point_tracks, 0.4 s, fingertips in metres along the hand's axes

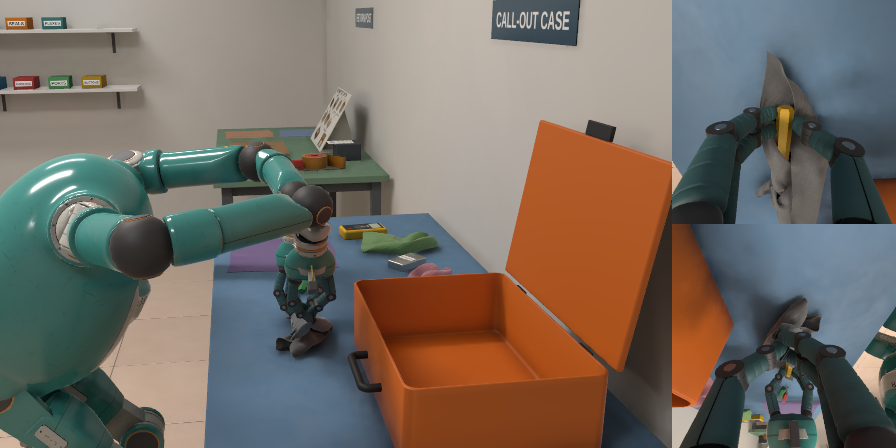R -50 161 1382, -4 81 58, -99 5 -13, 0, tips 0 -5 145, 12 2 147, -12 4 147. L -78 175 1562, 1 97 25, 100 -2 3, 13, tips 0 16 146, 12 -14 147, -12 -15 147. Base. Camera 1419, -1 -96 -27
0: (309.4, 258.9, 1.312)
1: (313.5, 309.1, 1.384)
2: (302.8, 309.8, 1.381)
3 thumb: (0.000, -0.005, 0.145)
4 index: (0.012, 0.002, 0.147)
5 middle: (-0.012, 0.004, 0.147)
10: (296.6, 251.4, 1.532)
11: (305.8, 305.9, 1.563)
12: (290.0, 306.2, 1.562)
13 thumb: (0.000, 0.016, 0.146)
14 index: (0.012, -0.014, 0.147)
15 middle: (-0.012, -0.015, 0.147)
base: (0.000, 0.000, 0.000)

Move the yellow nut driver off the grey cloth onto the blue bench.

0: (309.4, 258.9, 1.313)
1: (313.5, 309.1, 1.384)
2: (302.8, 309.7, 1.381)
3 thumb: (0.000, 0.018, 0.130)
4 index: (0.012, -0.019, 0.135)
5 middle: (-0.012, -0.016, 0.136)
10: (296.3, 243.4, 1.537)
11: (302.5, 299.2, 1.559)
12: (293.0, 299.5, 1.558)
13 thumb: (0.000, -0.001, 0.138)
14 index: (0.012, -0.001, 0.141)
15 middle: (-0.012, 0.000, 0.141)
